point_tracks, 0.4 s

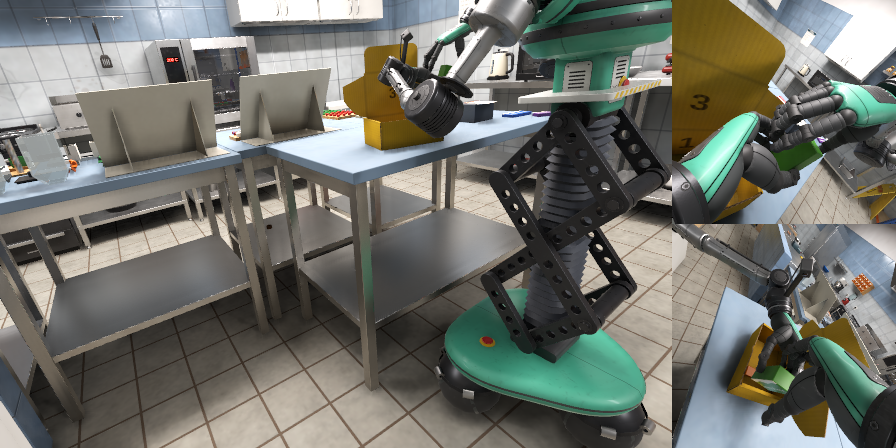R 348 -491 1120, -2 87 48, -99 4 -12, 94, tips 15 -8 124, 22 102 125, 4 101 125, -12 101 122, -28 99 105. L 335 -463 1133, 97 15 19, 12 39 -91, 43, tips 16 -16 124, 21 -74 125, 4 -74 125, -13 -74 122, -28 -70 109. Base. Camera 1117, -9 -91 -40
0: (450.9, 26.4, 1.062)
1: (461.0, 69.6, 1.127)
2: (426.8, 69.2, 1.113)
3: (0.015, -0.008, 0.124)
4: (0.022, 0.102, 0.125)
5: (0.004, 0.101, 0.125)
6: (-0.012, 0.101, 0.122)
7: (-0.028, 0.099, 0.105)
10: (404.1, 71.0, 1.110)
11: (442.6, 80.0, 1.104)
12: (435.0, 79.6, 1.162)
13: (0.016, -0.016, 0.124)
14: (0.021, -0.074, 0.125)
15: (0.004, -0.074, 0.125)
16: (-0.013, -0.074, 0.122)
17: (-0.028, -0.070, 0.109)
base: (0.000, 0.000, 0.000)

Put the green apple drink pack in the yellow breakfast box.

0: (460.7, 13.9, 1.064)
1: (470.3, 57.8, 1.129)
2: (436.2, 57.2, 1.116)
3: (0.015, -0.008, 0.125)
6: (-0.012, 0.102, 0.122)
7: (-0.028, 0.101, 0.104)
10: (404.2, 70.9, 1.110)
11: (441.7, 79.9, 1.111)
12: (435.9, 79.5, 1.155)
13: (0.016, -0.029, 0.122)
14: (0.021, -0.067, 0.124)
15: (0.005, -0.069, 0.124)
16: (-0.013, -0.071, 0.122)
